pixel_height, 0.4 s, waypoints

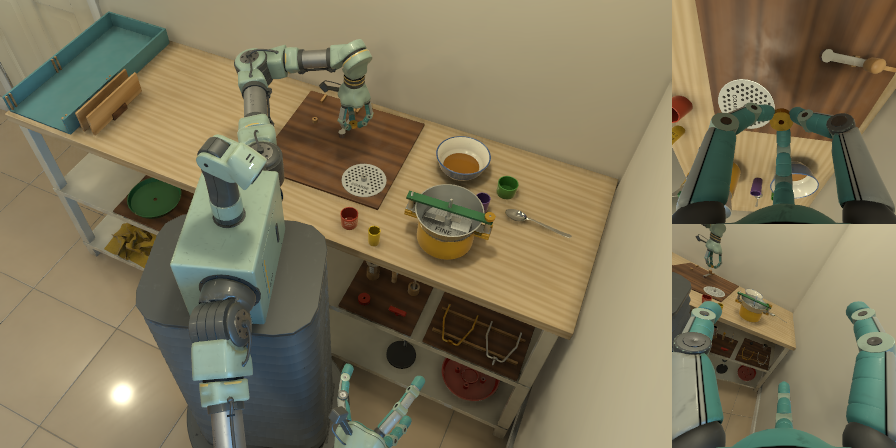R 74 1024 442, 47 10 87, 88 3 -48, 142, tips 0 -82 147, 71 41 147, -71 41 147. L 31 1266 1393, 0 100 1, -26 -1 97, 20, tips 0 16 146, 18 -10 146, -15 -9 146. Base. Camera 1421, -1 78 62, 100 2 0

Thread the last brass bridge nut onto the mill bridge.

R389392397500500500500 L376139175499472499485t500492497i487507494m511505495 B500500500
